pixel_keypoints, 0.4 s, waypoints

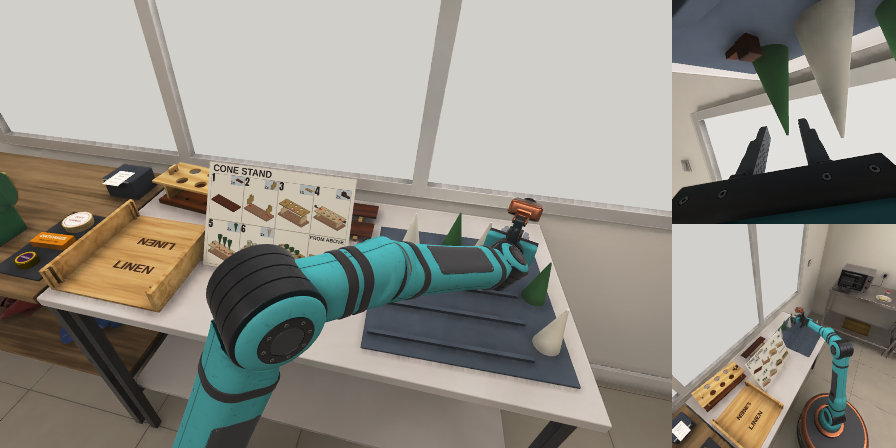R 475 26 932, 54 -29 79, -83 -34 44, 38. Camera 700, 1 -79 -61

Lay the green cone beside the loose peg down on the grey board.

R670538541687519540666509535
